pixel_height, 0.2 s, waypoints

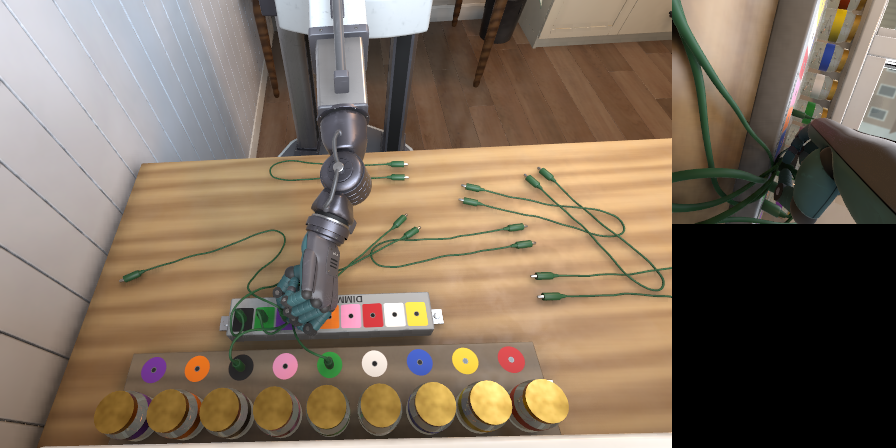R -110 537 195, -80 46 -39, 44 0 -90, 0, tips 14 38 104, 19 57 104, 7 32 70, -8 28 64, -17 31 56. Base. Camera 582, -4 83 56, 100 5 0

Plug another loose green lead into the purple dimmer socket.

R280318038500500500500t508528475i506475476m500501500r500500499l501500501 B500500500
